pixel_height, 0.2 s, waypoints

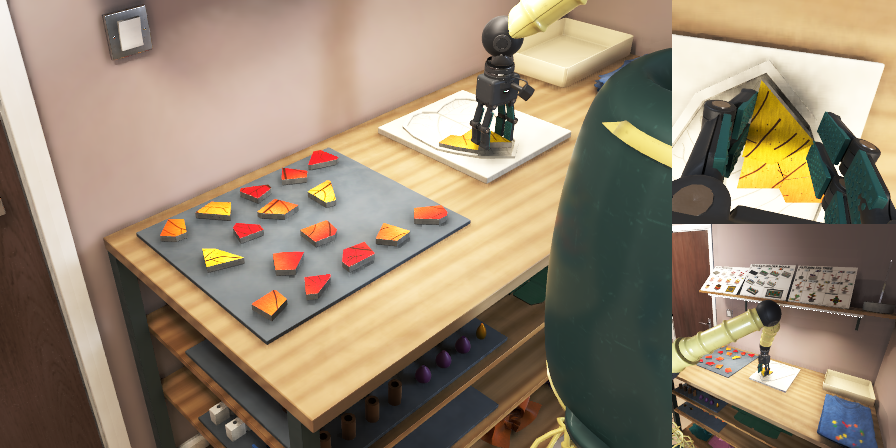R 332 790 1514, -1 100 0, -85 -1 -53, 57. Base. Camera 855, -2 56 83, 100 3 0

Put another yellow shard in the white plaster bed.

R491136062500500500492 B500500500
